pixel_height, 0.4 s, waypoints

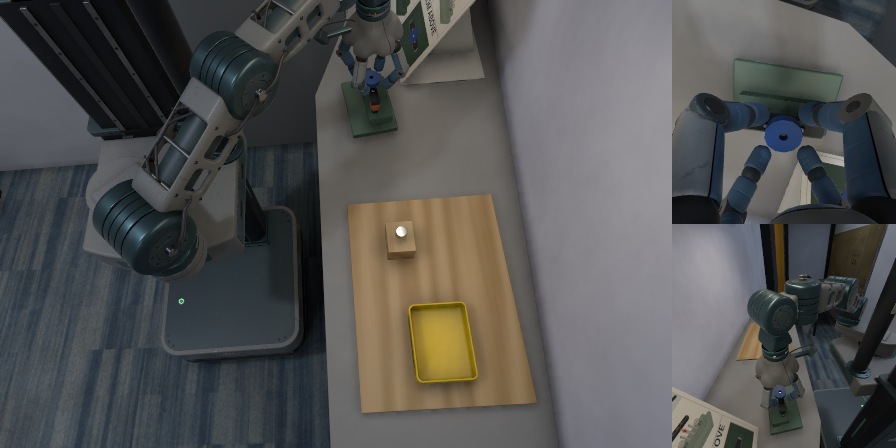R 31 709 649, 0 100 -1, 45 1 89, 47, tips 0 -33 157, 33 0 157, 0 33 157, -33 0 157. Base. Camera 810, -6 91 41, 100 6 0

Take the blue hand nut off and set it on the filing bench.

R370075102500606500501t500500500i501500500m500500500r499500500 B500500500
